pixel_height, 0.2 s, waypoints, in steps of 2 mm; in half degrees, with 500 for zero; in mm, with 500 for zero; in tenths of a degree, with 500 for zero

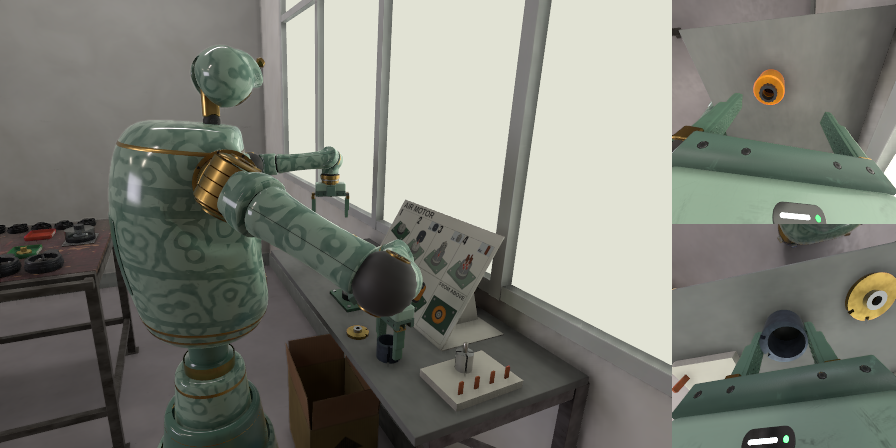R 126 518 797, 0 100 -1, -43 1 90, 55. L -18 384 1467, 0 100 0, 100 0 8, 110. Base. Camera 1404, 0 28 96, 100 -1 0

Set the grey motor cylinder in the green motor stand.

R387337452500503500490 L329213510 B500500500
